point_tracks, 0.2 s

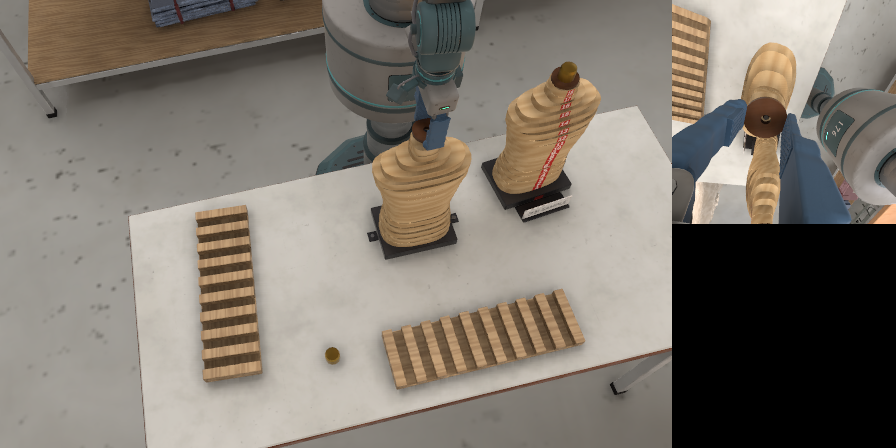R 160 -193 1125, 2 36 93, -24 -90 36, 46. Base. Camera 1283, -5 -48 -88
0: (432.1, 77.6, 1.014)
1: (429.0, 131.8, 1.114)
2: (418.3, 100.8, 1.137)
base: (0.000, 0.000, 0.000)

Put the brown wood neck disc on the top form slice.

0: (432.1, 79.6, 1.018)
1: (428.2, 131.2, 1.120)
2: (419.1, 104.7, 1.140)
